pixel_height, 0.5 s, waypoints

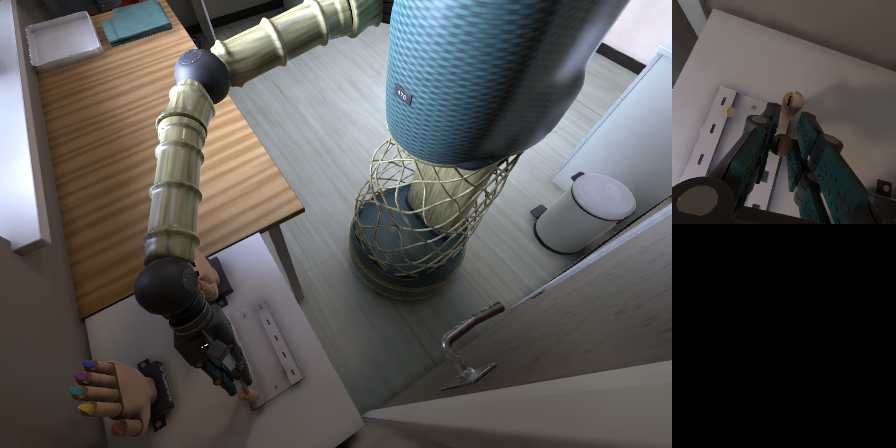R -205 655 65, 28 85 -45, -85 0 -53, 19. Base. Camera 759, -2 86 52, 100 2 0

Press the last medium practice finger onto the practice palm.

R212346192500500500481 B500500500
